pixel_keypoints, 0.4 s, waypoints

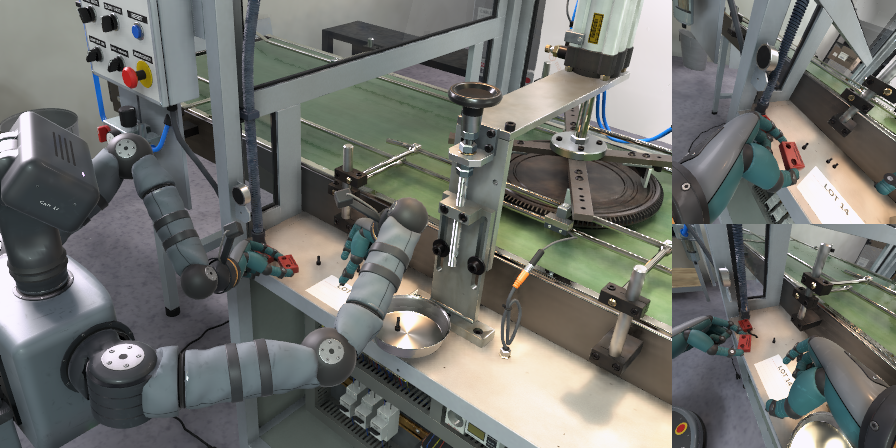R 17 76 1212, -44 75 49, 5 -52 85, 42, tips 15 7 125, 15 84 126, 7 44 74, -10 40 66, -21 39 59. L -107 79 1304, 81 23 53, 37 49 -79, 27, tips 15 -17 125, 16 -74 125, 6 -45 62, -10 -43 56, -22 -42 51. Camera 795, 2 -85 -52

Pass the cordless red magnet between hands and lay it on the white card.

R533473520505562519504536515t500501500i500501500m500500500r500500500l501500499 L414538490472576480470560472t501489498i501511498m500500500r500500500l501501500
